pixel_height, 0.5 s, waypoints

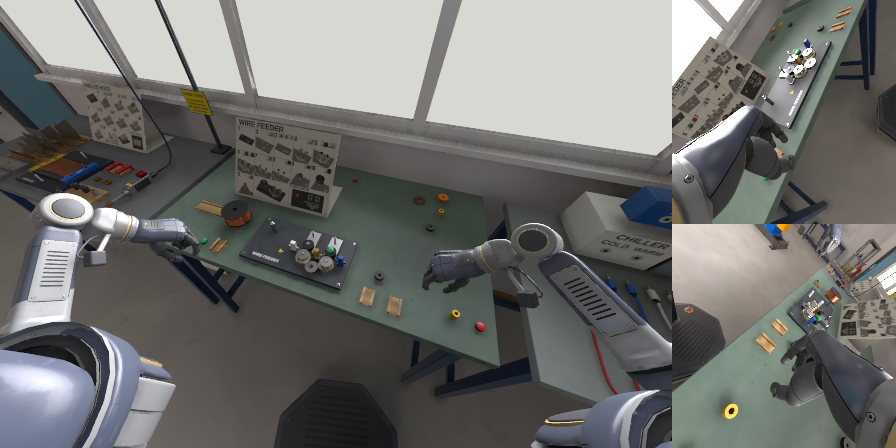R 261 546 257, -1 100 0, -99 -1 17, 20, tips 15 22 124, 15 71 126, 6 43 74, -10 40 66, -21 39 59. L -400 507 332, 0 100 0, -84 0 -54, 11, tips 14 -28 124, 15 -66 125, 6 -43 74, -10 -40 66, -21 -40 59. Base. Head 6 49. Camera 639, 0 75 66, 100 0 0

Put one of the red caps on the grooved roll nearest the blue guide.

R489314079499492500499t500501500i500501500m500500500r500500500l500500500 L186254132500500500501t500500500i500500500m500500500r500500499l500500500 B500500500 E500500
